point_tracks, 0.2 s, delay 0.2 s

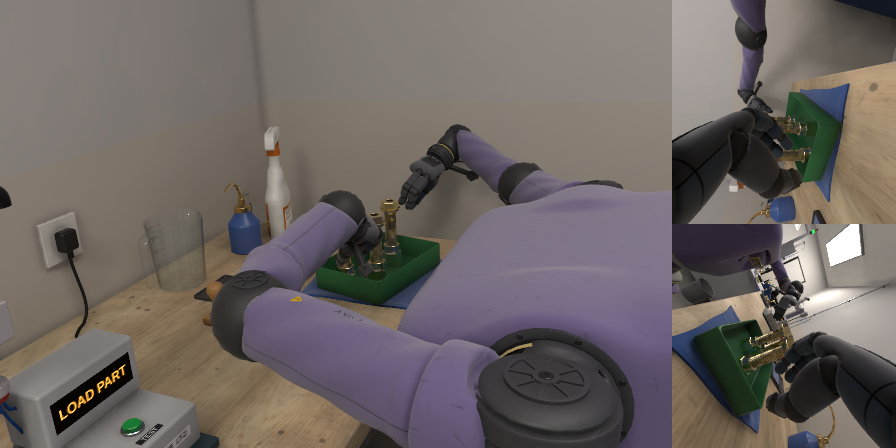R 164 -48 1384, -52 84 14, -42 -11 -90, 26, tips 17 19 106, 26 61 107, 7 61 107. L 25 54 1100, -34 54 77, -68 41 -60, 26, tips 17 -19 105, 26 -61 107, 7 -61 107. Camera 532, -6 -94 -32
0: (438.9, 154.9, 1.367)
1: (412.4, 202.7, 1.405)
2: (405.9, 199.8, 1.363)
3: (0.017, 0.019, 0.106)
4: (0.026, 0.061, 0.107)
5: (0.007, 0.061, 0.107)
10: (376.0, 215.8, 1.008)
11: (340.1, 259.5, 1.086)
12: (357.8, 247.8, 1.114)
13: (0.017, -0.019, 0.105)
14: (0.026, -0.061, 0.107)
15: (0.007, -0.061, 0.107)

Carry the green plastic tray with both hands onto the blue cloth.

0: (450.3, 144.0, 1.365)
1: (423.4, 192.2, 1.403)
2: (417.3, 189.0, 1.361)
3: (0.017, 0.018, 0.105)
4: (0.026, 0.062, 0.106)
5: (0.007, 0.061, 0.106)
10: (371.3, 210.0, 0.975)
11: (334.8, 255.7, 1.053)
12: (353.2, 243.8, 1.081)
14: (0.026, -0.062, 0.106)
15: (0.007, -0.062, 0.106)
